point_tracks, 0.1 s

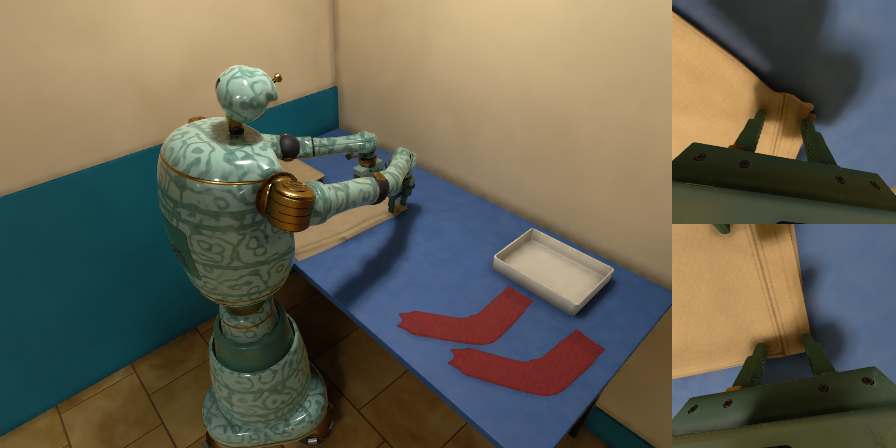R 226 -67 1649, -1 70 72, 78 -45 44, 50. L 133 -131 1744, 11 79 60, 77 -45 45, 50. Base. Camera 1778, -4 -80 -61
0: (399.7, 180.1, 1.563)
1: (389.3, 209.1, 1.634)
2: (402.9, 200.9, 1.665)
10: (366.9, 162.8, 1.672)
11: (375.6, 185.8, 1.760)
12: (362.3, 193.3, 1.728)
base: (0.000, 0.000, 0.000)

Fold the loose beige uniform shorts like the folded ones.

0: (399.8, 180.5, 1.565)
1: (389.4, 209.4, 1.635)
2: (403.0, 201.2, 1.666)
10: (367.0, 163.4, 1.674)
11: (375.8, 186.4, 1.762)
12: (362.5, 193.9, 1.730)
